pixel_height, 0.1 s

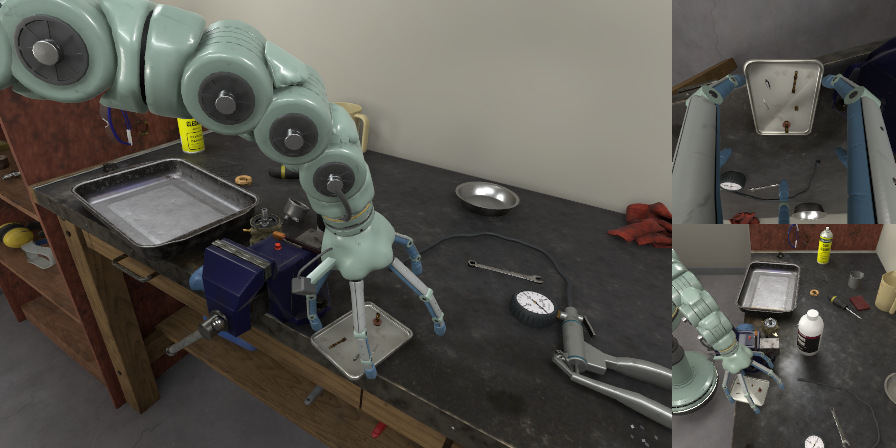R 76 417 453, 27 93 24, 16 -29 94, 174, tips 0 -96 191, 91 -29 191, 54 74 192, -54 74 192, -88 -29 192. Camera 456, 1 51 86, 100 -3 0

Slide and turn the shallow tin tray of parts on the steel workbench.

R377308040500500500509t500495500i505498500m505507500r495507499l493497500
